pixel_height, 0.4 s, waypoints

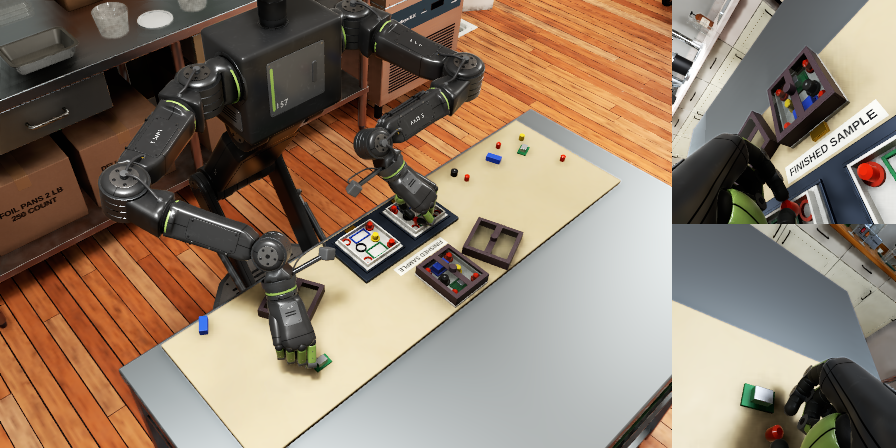R -66 1094 713, 0 100 0, 36 0 -93, 12, tips 18 28 106, 18 67 108, 6 44 75, -10 41 66, -22 39 60. L 183 1066 1050, 18 96 21, -78 0 63, 2, tips 18 -34 107, 19 -56 109, 7 -45 64, -10 -42 58, -21 -41 52. Base. Camera 1122, 0 72 70, 100 0 0

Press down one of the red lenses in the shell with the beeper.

R302355024500499500501t500499500i500500500m500500500l500500500 L417221050500500500498t501496498i501504498m500500500r500500501l500500500 B500500500
